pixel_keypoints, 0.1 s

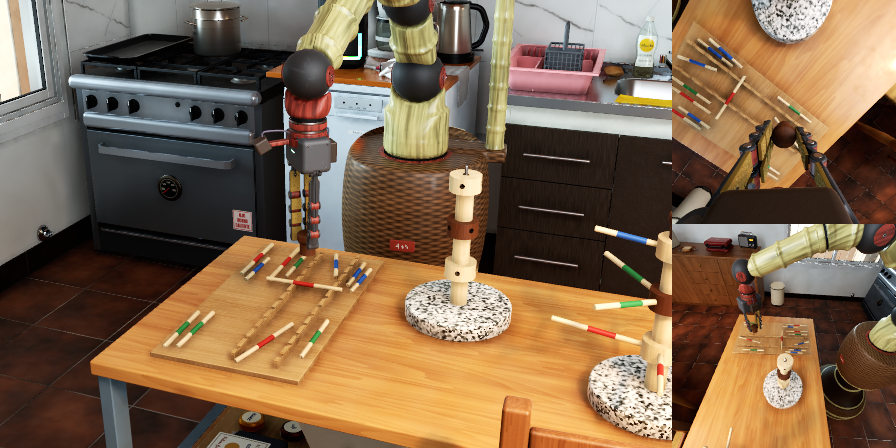R -49 15 1511, -1 93 37, 37 35 -86, 35. Base. Camera 795, 0 -92 -38

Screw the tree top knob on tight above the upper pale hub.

R499385499492477496504490503 B500500500
